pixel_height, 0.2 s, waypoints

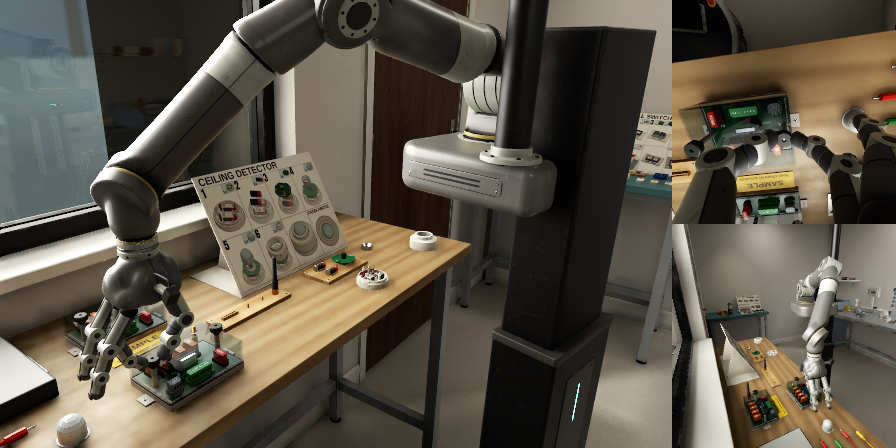R -294 468 710, 0 100 0, -74 0 -67, 15, tips 0 -20 174, 30 98 175, 0 19 178, -30 95 177. Base. Camera 550, 0 32 95, 100 -1 0

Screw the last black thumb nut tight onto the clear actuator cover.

R151352082500499500485t500508497i500501500m500486495r500500500 B500500500
